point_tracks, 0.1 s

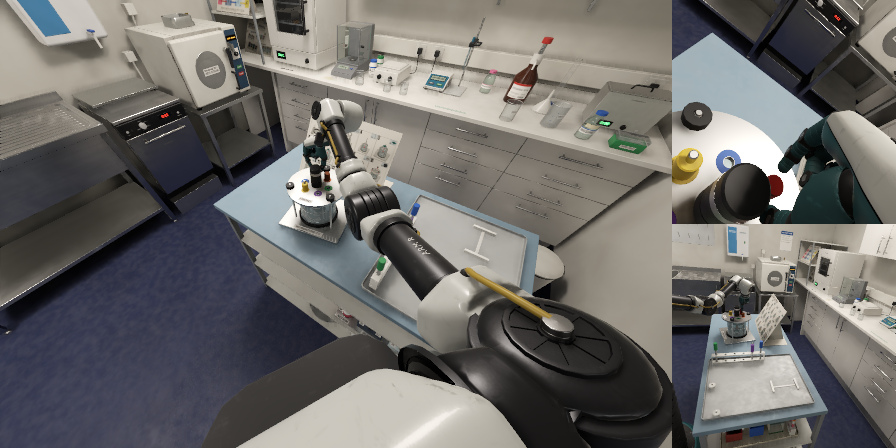R -72 -205 789, -3 64 77, -83 -45 34, 19, tips 15 23 124, 16 71 125, 6 44 71, -10 42 61, -22 39 57. Base. Head -25 50. Camera 688, 0 -64 -77
0: (313.2, 132.3, 0.696)
1: (319.1, 166.7, 0.782)
2: (310.3, 162.7, 0.795)
3: (0.015, 0.023, 0.124)
4: (0.016, 0.071, 0.125)
5: (0.006, 0.044, 0.071)
6: (-0.010, 0.042, 0.061)
7: (-0.022, 0.039, 0.057)
base: (0.000, 0.000, 0.000)
head: (-0.437, 0.871)

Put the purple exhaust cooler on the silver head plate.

0: (319.5, 126.1, 0.669)
1: (325.1, 162.4, 0.755)
2: (315.9, 158.0, 0.769)
3: (0.015, 0.022, 0.124)
5: (0.006, 0.044, 0.073)
6: (-0.010, 0.042, 0.062)
7: (-0.021, 0.039, 0.059)
head: (-0.435, 0.872)
